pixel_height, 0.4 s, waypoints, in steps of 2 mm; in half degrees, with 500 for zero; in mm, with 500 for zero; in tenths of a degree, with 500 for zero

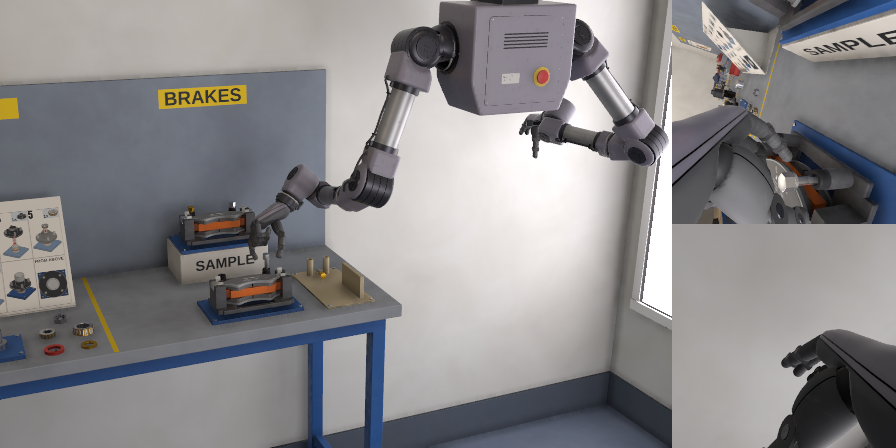R 620 605 2725, -6 90 43, -14 -43 89, 96, tips 15 -12 123, 26 105 124, 5 106 125, -16 106 122, -40 102 103. L -178 806 2222, 7 87 -50, 100 -5 6, 31, tips 15 -15 124, 23 -78 125, 5 -43 74, -11 -41 66, -27 -38 59. Base. Camera 1783, 0 31 95, 100 -1 0

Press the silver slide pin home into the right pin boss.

R529142589500500500500t500500500 L265247497544499507500t500500500i499500500m500500499r500500500l500500500 B500500500
